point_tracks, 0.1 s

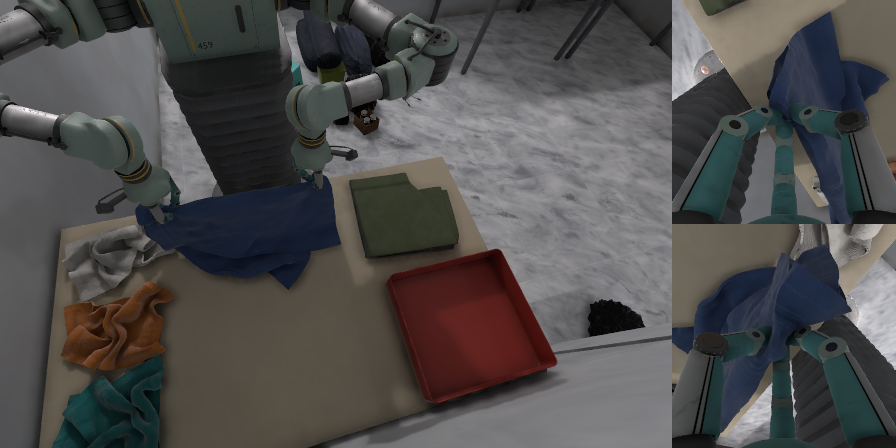R -396 -36 777, -5 44 90, -27 -87 41, 5, tips 0 -18 145, 8 1 147, -6 0 147. L -59 -115 833, -5 44 90, 36 84 -40, 0, tips 0 15 145, 5 -3 146, -3 -1 147. Base. Camera 897, 5 -44 -90
0: (142.9, 179.3, 0.669)
1: (167.5, 212.2, 0.772)
2: (166.8, 203.1, 0.782)
3: (0.000, -0.018, 0.145)
4: (0.008, 0.001, 0.147)
5: (-0.006, 0.000, 0.147)
10: (311.0, 146.6, 0.726)
11: (313.0, 180.6, 0.829)
12: (310.3, 174.3, 0.837)
13: (0.000, 0.015, 0.145)
14: (0.005, -0.003, 0.146)
15: (-0.003, -0.001, 0.147)
base: (0.000, 0.000, 0.000)

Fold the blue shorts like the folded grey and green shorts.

0: (138.6, 175.0, 0.643)
1: (164.8, 214.0, 0.740)
2: (163.6, 196.1, 0.760)
3: (0.000, 0.003, 0.133)
4: (-0.026, -0.014, 0.117)
5: (0.029, -0.016, 0.116)
10: (317.4, 141.5, 0.700)
11: (320.8, 181.9, 0.798)
12: (314.5, 165.7, 0.817)
13: (0.000, -0.009, 0.130)
14: (-0.024, 0.014, 0.119)
15: (0.029, 0.016, 0.116)
